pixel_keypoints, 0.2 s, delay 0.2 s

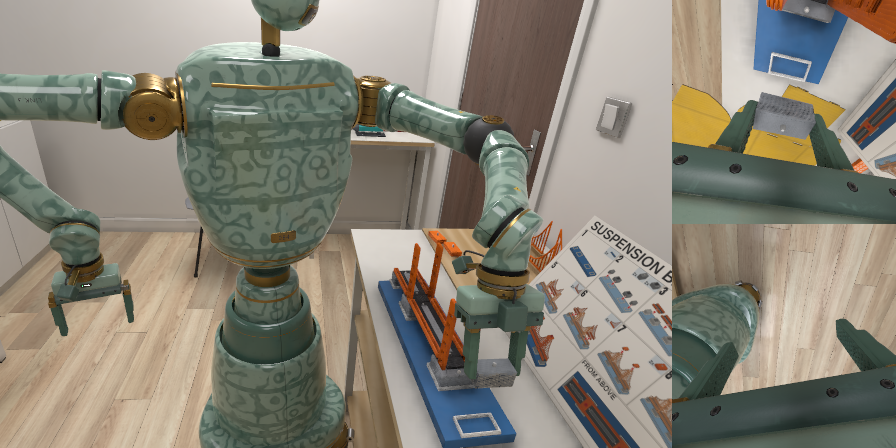R -491 202 862, -5 90 44, -91 13 -38, 110. L 230 210 615, -2 98 20, 99 -1 15, 58. Base. Camera 1376, 5 -90 -44

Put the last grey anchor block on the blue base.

R251571500 L650662563665766558622771560 B500500500
